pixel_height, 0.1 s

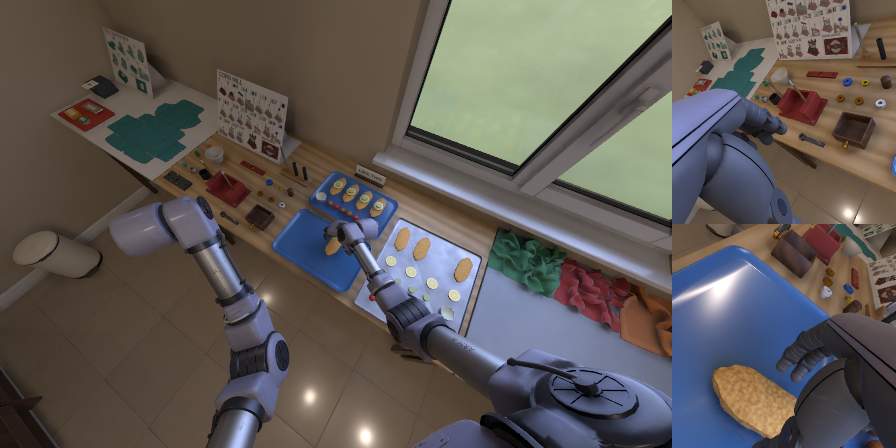R 0 867 392, 0 100 0, -84 0 54, 66, tips 15 6 125, 24 87 126, 5 87 125, -11 40 62, -27 38 57. L -340 523 270, 0 100 0, 42 0 -91, 96, tips 15 12 123, 26 -105 124, 5 -106 125, -16 -106 122, -40 -102 103. Base. Camera 913, 0 88 48, 100 0 0

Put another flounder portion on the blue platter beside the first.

R345240067500501500507t500496500i500504500m500504500r500500502l500500502 L206229390
